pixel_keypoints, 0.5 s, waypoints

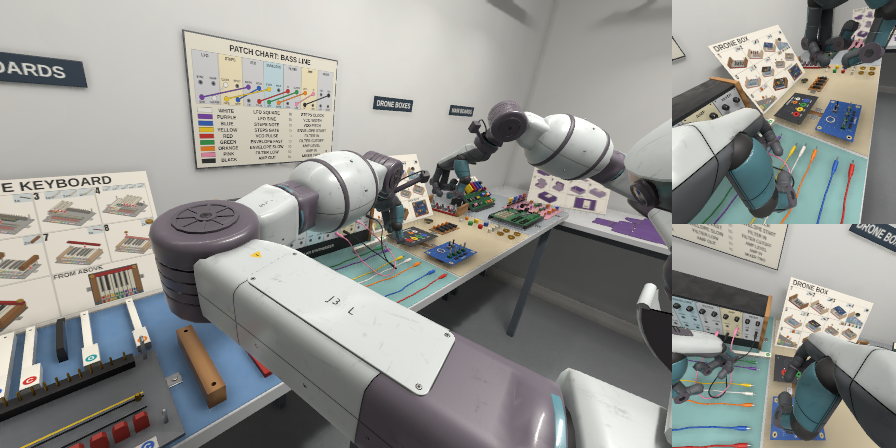R 322 -76 892, -20 96 17, -38 -24 89, 8, tips 24 38 133, 26 79 135, 8 54 93. L 179 45 864, 26 92 29, 0 30 -95, 15, tips 24 -33 133, 25 -84 136, 8 -54 93. Base. Camera 450, 7 -93 -36

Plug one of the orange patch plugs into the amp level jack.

R635389523638449511626449512t499499500i500500500m500501500 L561491592570548586567540592t500500500i500500500m500500499 B500500500
